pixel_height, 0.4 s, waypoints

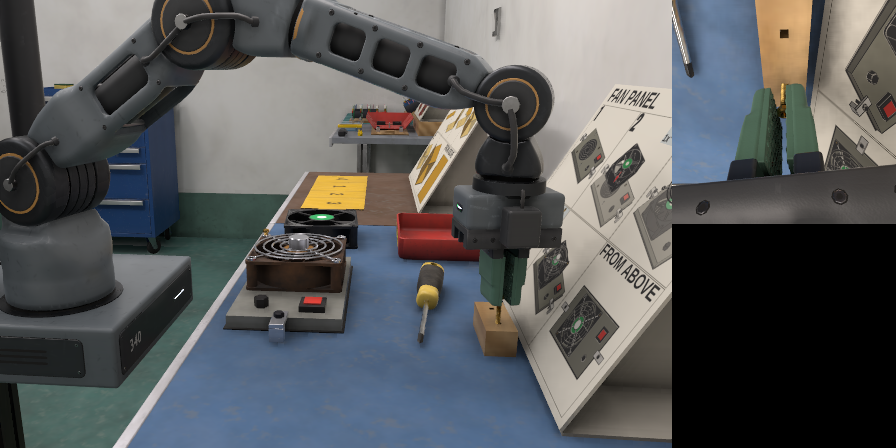R 170 222 600, 0 100 0, 99 0 10, 8. Base. Camera 288, 0 25 97, 100 -1 0

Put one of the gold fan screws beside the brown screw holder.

R499292062500500500497 B500500500
